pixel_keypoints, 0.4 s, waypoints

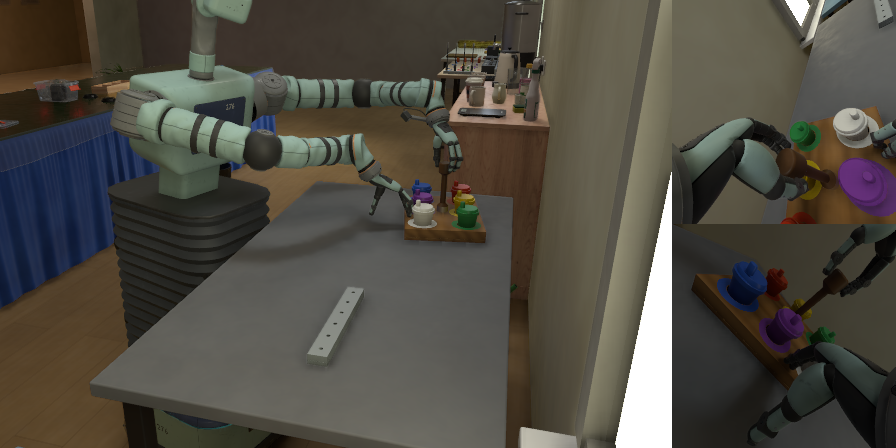R 146 -32 1603, 2 94 34, 99 1 -10, 81, tips 13 -10 103, 18 89 104, 3 90 105. L 292 -156 1590, -1 93 35, -55 -30 78, 42, tips 13 -12 104, 20 -66 105, 5 -66 105. Base. Camera 575, 0 -94 -35

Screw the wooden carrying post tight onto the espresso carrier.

R554420500534483500571484501t500500500i500500500m500500501 L610346500597412488618413513t500499500i500500500m500500500 B500500500
